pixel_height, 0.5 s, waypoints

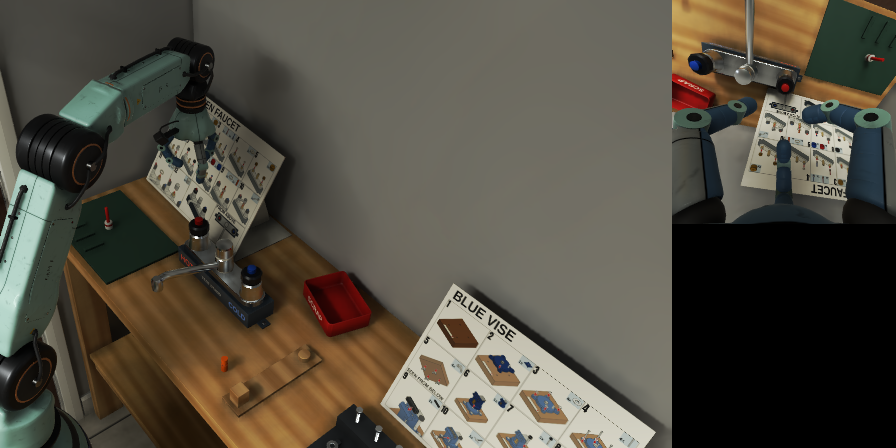R -222 831 1166, 0 100 -1, -46 1 89, 52, tips 0 -42 144, 26 15 133, -26 15 133. Base. Camera 1125, 7 63 77, 99 -11 0

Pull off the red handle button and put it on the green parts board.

R198189222500520500477t500519489i492496499m508496499 B500500500
